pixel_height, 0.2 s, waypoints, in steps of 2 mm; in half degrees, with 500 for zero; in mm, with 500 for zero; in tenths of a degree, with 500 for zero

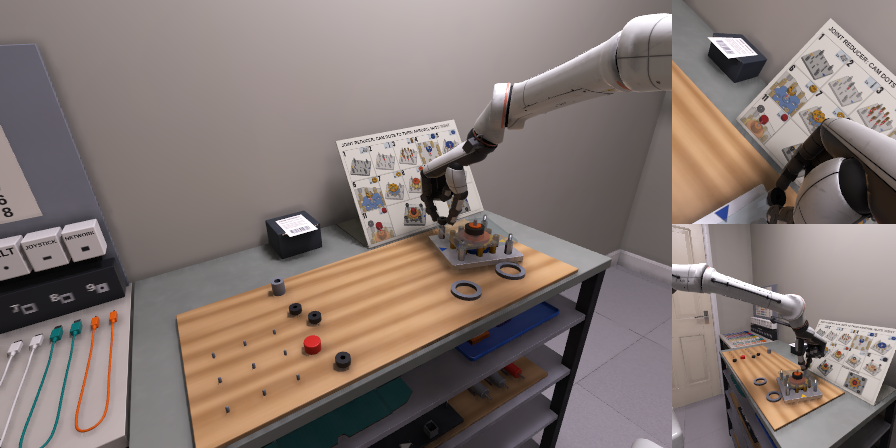R 240 368 805, 3 100 -3, -65 4 76, 8, tips 19 45 177, 23 87 178, 9 63 98, -14 59 88, -31 58 79. Base. Camera 1257, -3 42 91, 100 8 0

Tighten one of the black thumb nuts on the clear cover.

R442215445500500500503t502496500i498504500m500500500r500500499l501500499 B500500500
